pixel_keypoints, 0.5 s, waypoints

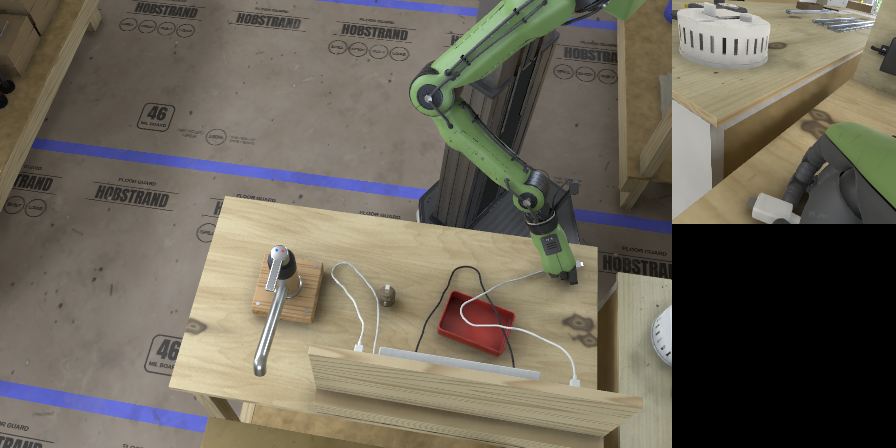R 505 97 1520, 42 39 82, 14 86 -49, 4, tips 19 33 106, 19 60 107, 7 45 63, -10 43 56. Base. Camera 1393, -4 -48 -88

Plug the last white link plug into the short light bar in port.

R719540459727566460728578463t500514492i503486493m500500498r500501498 B500500500
